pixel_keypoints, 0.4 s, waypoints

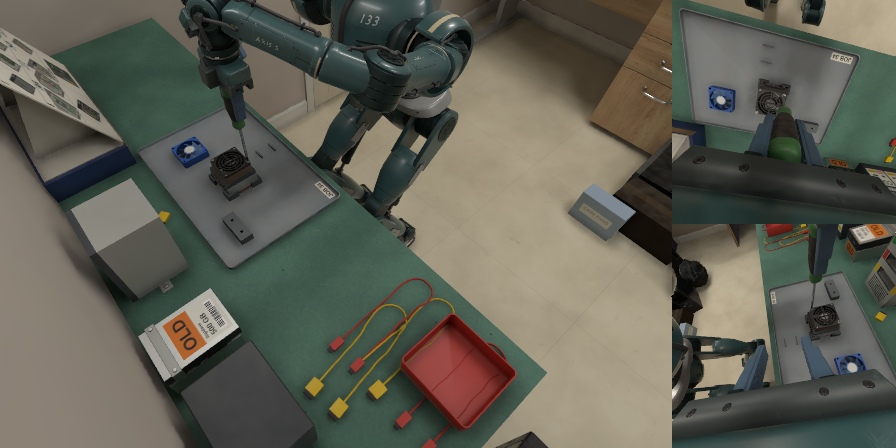R -237 -373 936, 45 85 26, -77 52 -37, 47. L -204 -231 843, 0 58 81, 64 63 -44, 29. Base. Camera 778, -1 -58 -82

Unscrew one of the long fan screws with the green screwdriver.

L387251504403334513396328495 B500500500
